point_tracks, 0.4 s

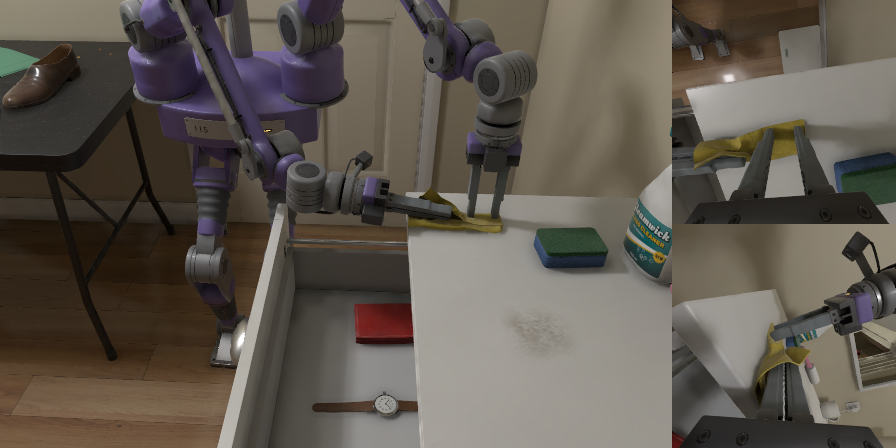R 182 -19 1008, 98 19 -8, 1 -46 -89, 2. L 252 -24 1023, 1 81 58, 99 6 -9, 28. Camera 797, -1 -81 -58
0: (372.7, 198.5, 1.018)
1: (441.6, 214.5, 1.018)
2: (443.9, 208.3, 0.998)
10: (492.4, 146.9, 0.953)
11: (496.5, 210.0, 1.021)
12: (467.7, 208.4, 1.025)

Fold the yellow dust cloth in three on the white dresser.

0: (372.3, 201.8, 1.013)
1: (441.7, 211.9, 1.021)
2: (443.4, 213.4, 1.000)
10: (492.3, 149.5, 0.954)
11: (496.3, 212.2, 1.022)
12: (467.6, 210.6, 1.026)
